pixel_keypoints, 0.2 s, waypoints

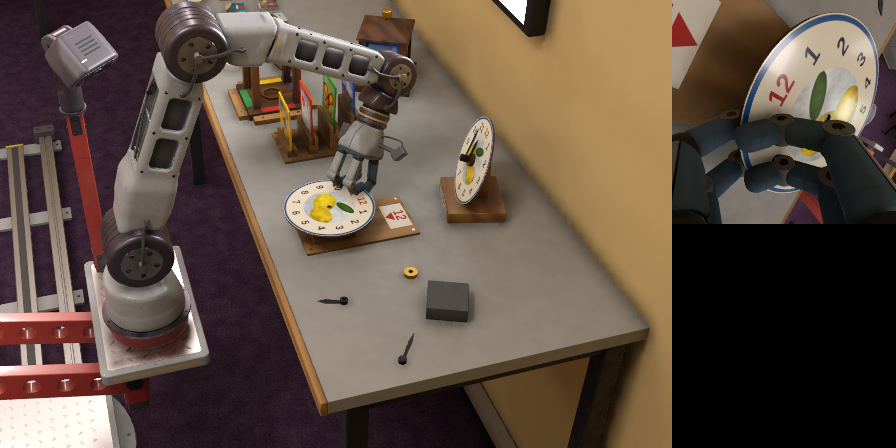R 10 -47 1792, -36 92 19, -49 -1 -87, 0, tips 18 -15 131, 18 -21 106, -18 -21 107, -18 -16 131. Camera 1132, 1 -78 -63

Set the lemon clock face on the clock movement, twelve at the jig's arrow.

R527377502507465502502465502t500501499i500500500m500500501r500501499
